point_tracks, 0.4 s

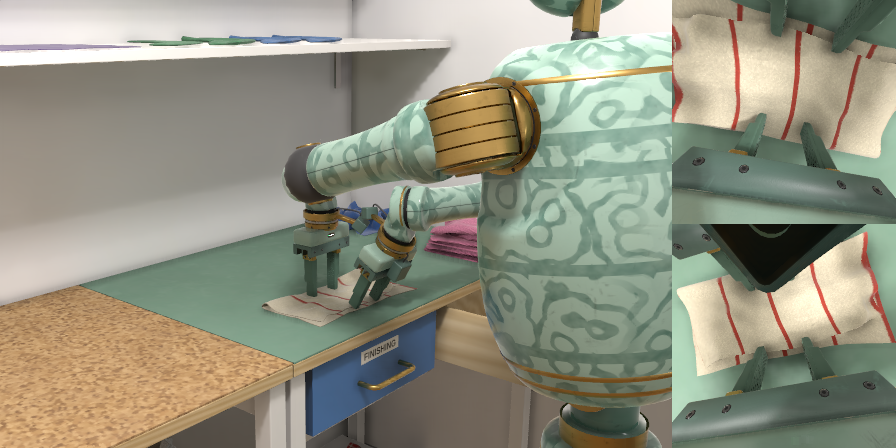R 56 135 1500, -36 78 52, 66 -18 73, 49. L -27 121 1570, 1 97 24, -65 18 -74, 49. Base. Camera 1312, 0 -97 -24
0: (390.5, 246.5, 1.438)
1: (353.0, 300.5, 1.475)
2: (376.6, 291.2, 1.526)
10: (320.6, 225.1, 1.542)
11: (309.3, 289.5, 1.545)
12: (332.9, 281.0, 1.596)
base: (0.000, 0.000, 0.000)

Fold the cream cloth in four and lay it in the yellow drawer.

0: (390.3, 247.2, 1.439)
1: (352.9, 301.2, 1.476)
2: (376.4, 291.9, 1.526)
10: (319.2, 225.9, 1.544)
11: (307.8, 290.2, 1.548)
12: (331.5, 281.6, 1.598)
